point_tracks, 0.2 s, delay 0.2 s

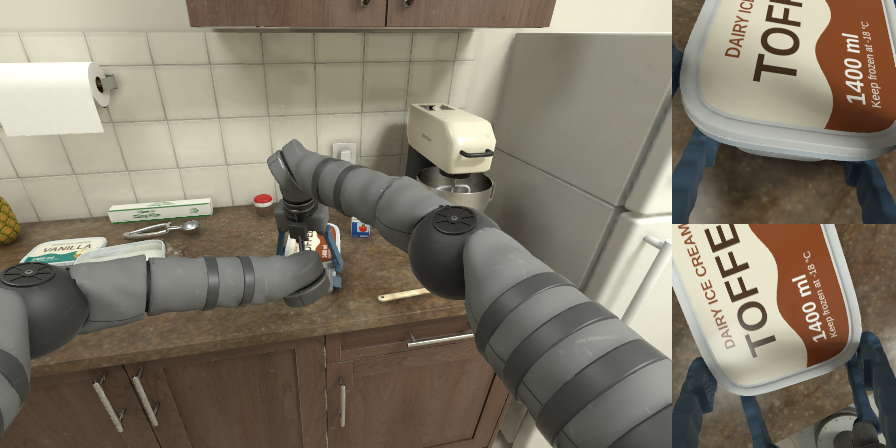R -61 84 767, 4 73 68, 98 9 -16, 121. L -56 139 808, 1 20 98, 100 1 -1, 103. Camera 543, 0 -87 -49
0: (302.2, 221.3, 0.685)
1: (278.1, 257.3, 0.778)
2: (338.8, 263.8, 0.756)
10: (307.1, 279.6, 0.690)
11: (337.5, 281.7, 0.807)
12: (285.7, 281.1, 0.809)

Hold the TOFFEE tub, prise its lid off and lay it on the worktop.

0: (301.7, 208.8, 0.674)
1: (281.9, 246.9, 0.766)
2: (334.3, 252.4, 0.747)
10: (306.5, 280.2, 0.690)
11: (333.9, 282.4, 0.807)
12: (288.4, 281.9, 0.809)
